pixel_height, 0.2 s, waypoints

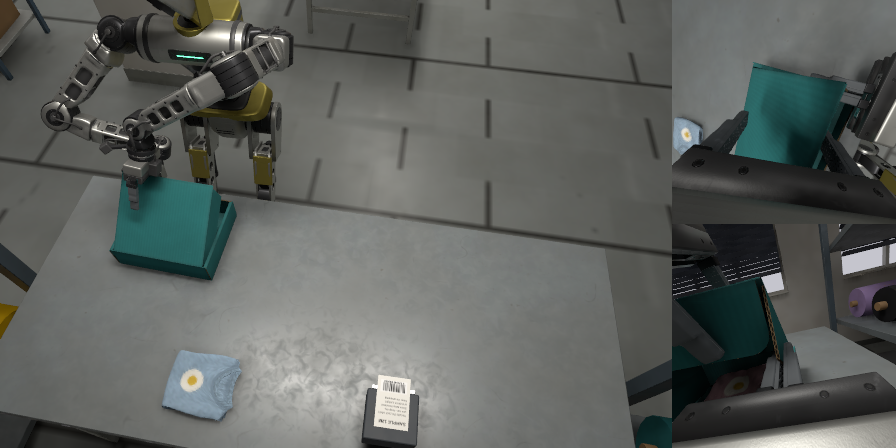R -579 1081 779, -19 -11 -98, -98 -1 19, 2. L -515 1029 751, -20 93 -32, 13 35 93, 95. Base. Camera 1207, 0 84 54, 100 0 0

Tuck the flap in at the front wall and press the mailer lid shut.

R129196125500499499498 L142194181495499501499
